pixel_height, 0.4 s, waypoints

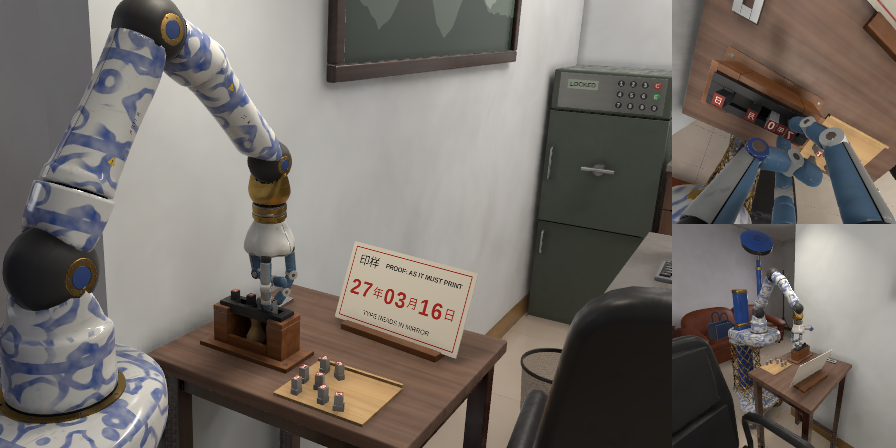R -105 495 1205, 0 100 5, 84 3 -55, 24, tips 0 29 102, 14 8 150, -13 7 149. Base. Camera 608, 1 28 96, 100 -3 0

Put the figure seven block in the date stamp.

R268297112500500500502i503501500m497501500
